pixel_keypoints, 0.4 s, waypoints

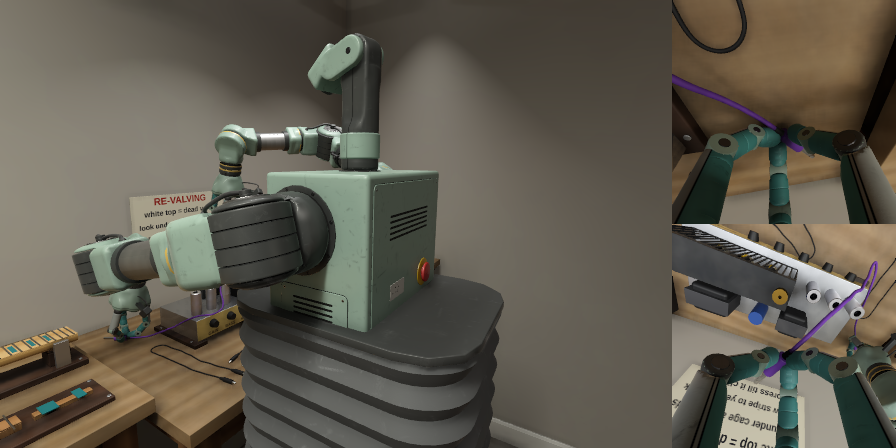R -323 -2 1049, -18 93 33, -70 12 -71, 6, tips 0 -14 145, 7 7 143, -3 8 143. L -556 294 943, -25 95 21, -17 17 -97, 6, tips 0 13 144, 7 -8 143, -3 -9 142. Base. Camera 482, 1 -98 -17

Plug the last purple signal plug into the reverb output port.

R416403537417461537407462528t500525485i476484480m521481479 L295573486283640480295631492t500476486i476518480m520519480 B500500500
